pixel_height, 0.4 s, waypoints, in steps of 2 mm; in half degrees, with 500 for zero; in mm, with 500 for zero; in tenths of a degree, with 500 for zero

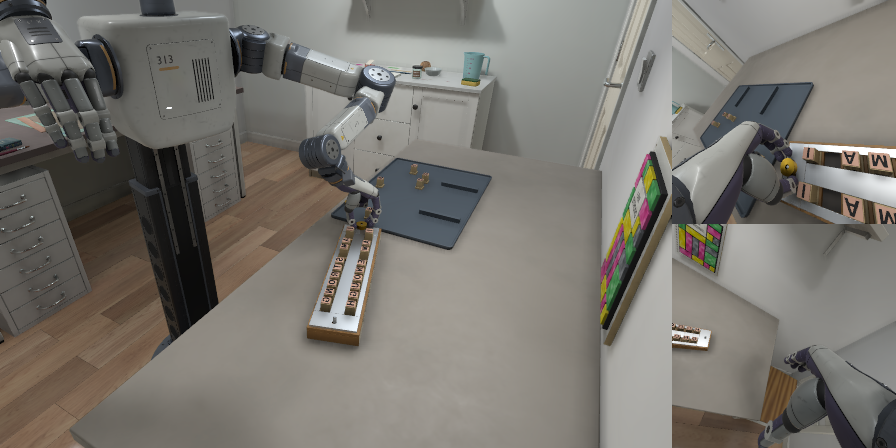R -311 173 511, 0 100 0, 73 0 -69, 96, tips 15 -12 123, 21 106 124, 4 106 125, -13 107 122, -28 104 102. L 67 521 903, 0 100 -1, -90 0 -44, 29, tips 15 -25 124, 24 -68 126, 7 -69 126, -10 -41 61, -22 -40 55. Base. Camera 1434, 0 50 86, 100 -1 0

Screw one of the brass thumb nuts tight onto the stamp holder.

R087135631 L360222456501487500476t501486497i499511498m500509497r500501504l500501503 B500500500
